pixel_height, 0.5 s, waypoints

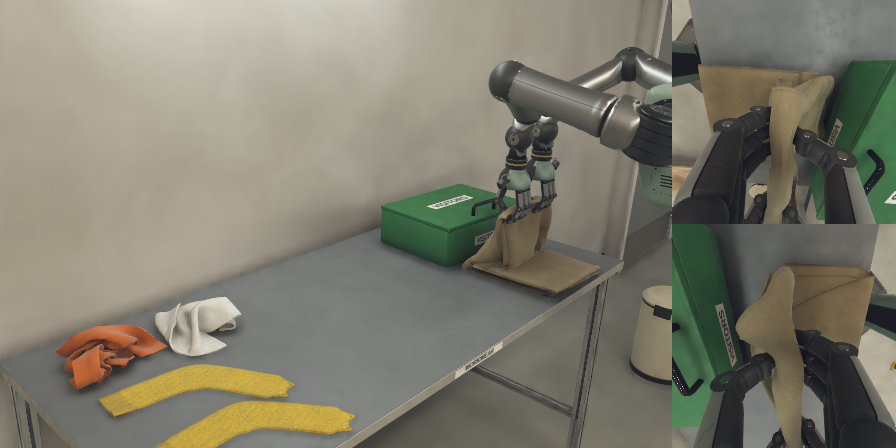R 622 623 1937, 0 100 0, 71 0 -71, 9, tips 0 -12 143, 23 12 145, 0 15 146, -23 12 146. L 520 623 1832, 0 100 1, -72 0 70, 6, tips 0 11 143, 23 -9 145, 0 -13 146, -23 -9 146. Base. Camera 814, 1 34 94, 100 -2 0

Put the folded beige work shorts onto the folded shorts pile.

R561246084500501500491t500511495i500496499m500492498r500496498 L537259084500500500494t500490496i500504499m500508497r500504498 B500500500
